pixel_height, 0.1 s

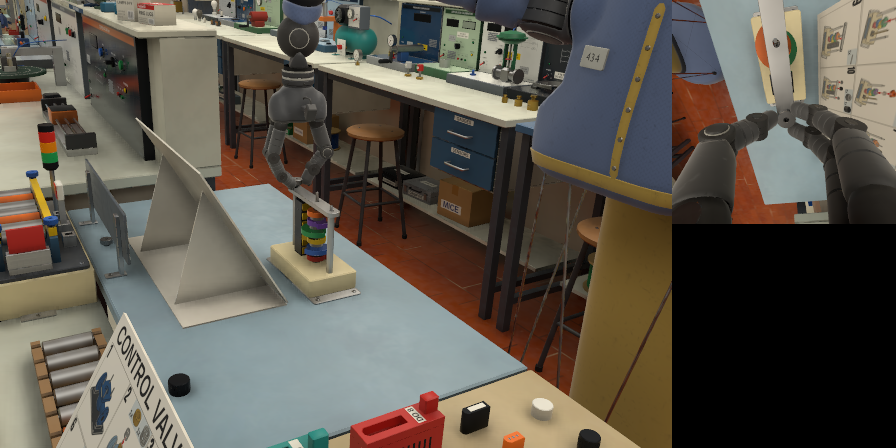R -63 382 1219, 1 100 0, -95 1 -31, 13, tips 0 -19 176, 15 17 178, -15 16 177. Base. Camera 567, 1 37 93, 100 -3 0

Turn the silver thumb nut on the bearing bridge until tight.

R297175185500498500487t500507498i500495498m500495499 B500500500
